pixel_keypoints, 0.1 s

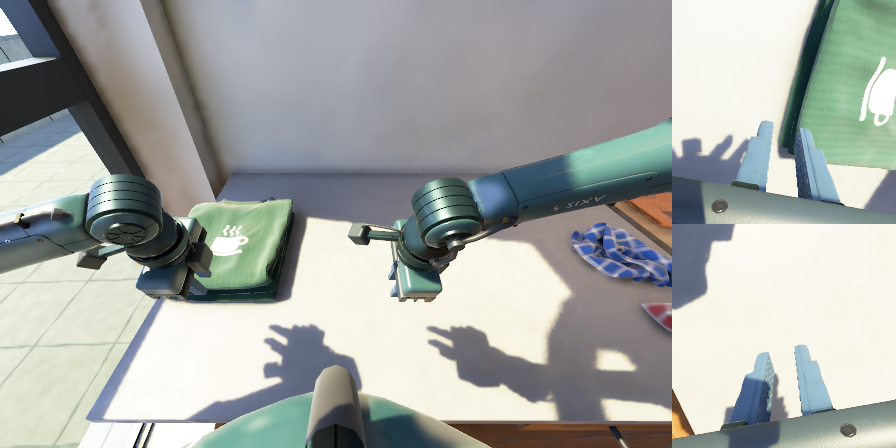R 106 105 451, -6 56 83, 0 -83 56, 20. L -238 101 453, -5 55 83, -1 -83 55, 20. Base. Head 0 41. Camera 1337, 0 -75 -66

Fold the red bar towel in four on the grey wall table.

R581540500 L332535500 B497467500 E500500
